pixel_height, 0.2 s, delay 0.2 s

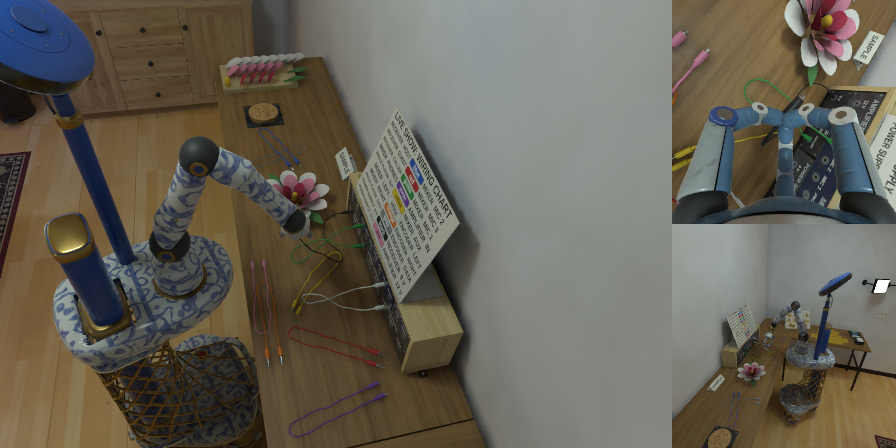R -60 1239 1105, 2 81 59, 88 -29 37, 1, tips 0 -9 133, 6 3 130, -7 6 134. Base. Camera 1430, 4 74 67, 100 -5 0

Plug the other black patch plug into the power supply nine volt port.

R305229199502536499499t500508495i494497496m511492491 B500500500
